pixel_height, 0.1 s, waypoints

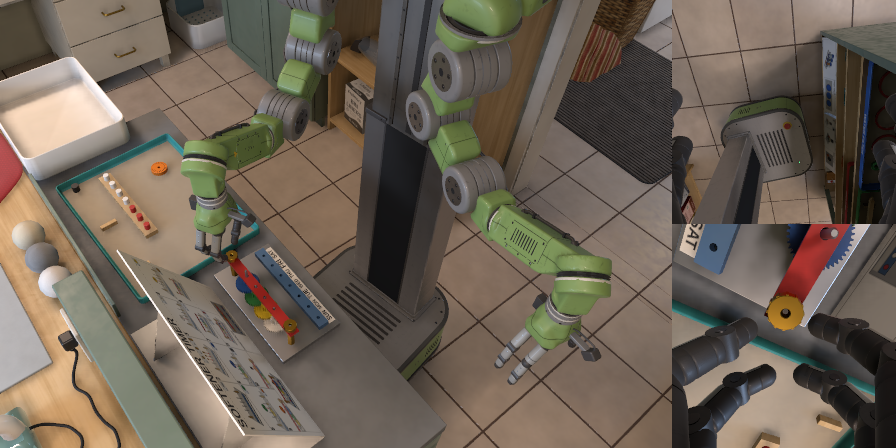R -219 1030 780, 0 100 0, -37 0 -93, 32, tips 17 -24 146, 18 24 146, -18 14 143, -18 -14 144. L 402 1011 526, 0 100 0, -86 0 -51, 126, tips 18 74 147, 18 -74 147, -18 -74 147, -18 74 147. Base. Camera 1135, 2 77 63, 100 -2 0

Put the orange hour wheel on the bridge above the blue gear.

R192220116500501500517t501492500i500510501m500518504r500482503 L536351125500500500500 B500500500
